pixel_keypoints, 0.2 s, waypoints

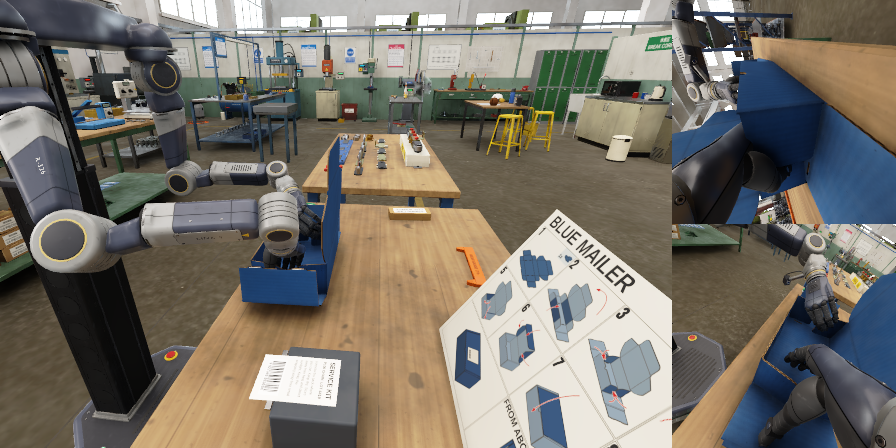R -140 122 753, -20 88 42, 12 -41 91, 96, tips 15 -13 122, 21 105 124, 4 106 126, -13 107 122, -27 103 103. L -50 30 963, 79 61 9, 21 -40 89, 0, tips 14 -44 122, 17 -56 126, 5 -53 127, -12 -51 121, -26 -52 109. Base. Camera 1262, 0 -91 -41

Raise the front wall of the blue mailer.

R442502494430595494444554494t500500500i500500500m500500500r500500500l499502499 L449478502483513501481518501t495475486i503518492m500510495r501507497l501501500
